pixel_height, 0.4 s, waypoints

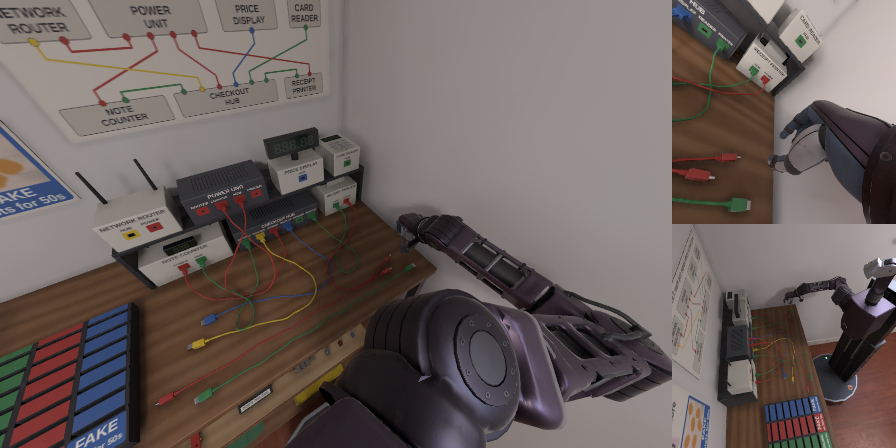R 195 495 443, 2 97 22, -23 -21 95, 16, tips 12 19 105, 12 59 105, 5 36 62, -8 34 55, -18 32 50. Base. Head -52 45. Camera 622, 0 71 71, 100 0 0

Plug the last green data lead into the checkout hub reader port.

R411243119500472471501t500500500i500500500m500500500r500501499l501500500 B500500500 E501500
